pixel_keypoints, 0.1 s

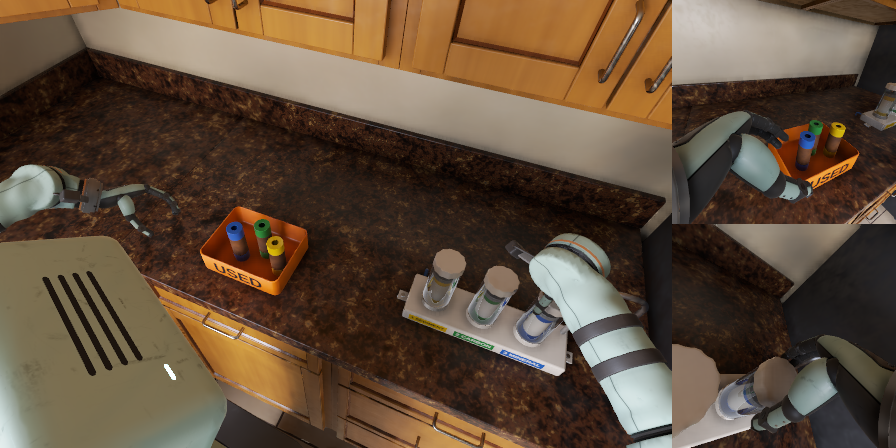R 385 133 684, -1 64 77, 91 -31 28, 74, tips 12 -3 104, 19 83 105, 3 82 105. L -349 -8 788, 65 71 27, -50 67 -56, 56, tips 13 -5 104, 18 -74 105, 3 -73 105. Base. Camera 777, 1 -64 -77

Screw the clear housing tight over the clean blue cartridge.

R756549491701624494739596492t501499500i499499500m500500500 Lt500501500i500500500m500500500 B500500500
